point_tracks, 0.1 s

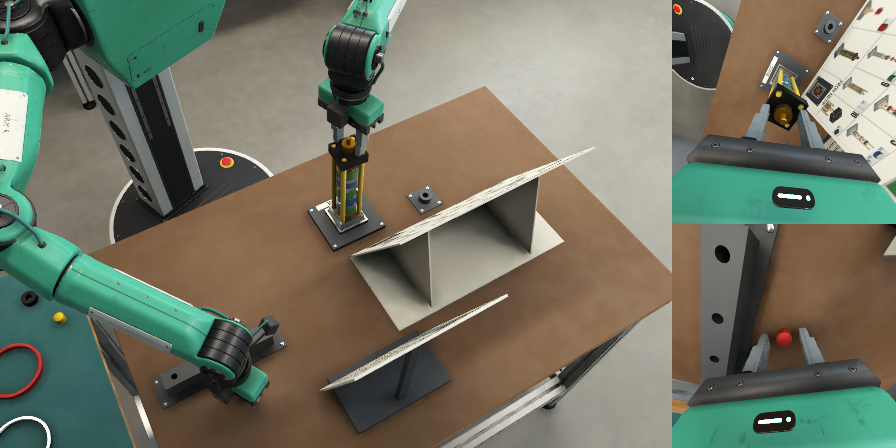R -171 305 1075, -1 56 83, 86 43 -28, 44. L 25 -152 1096, 0 56 83, 75 55 -37, 42. Camera 1080, 0 -56 -83
0: (230.8, 368.5, 0.975)
1: (225.7, 382.9, 1.084)
2: (254.8, 400.9, 1.066)
10: (349.9, 92.2, 0.997)
11: (361.5, 148.8, 1.085)
12: (335.7, 132.1, 1.108)

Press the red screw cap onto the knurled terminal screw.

0: (230.6, 368.5, 0.975)
1: (225.5, 383.0, 1.084)
2: (254.6, 401.0, 1.066)
10: (349.8, 92.1, 0.997)
11: (361.4, 148.7, 1.085)
12: (335.6, 132.0, 1.108)
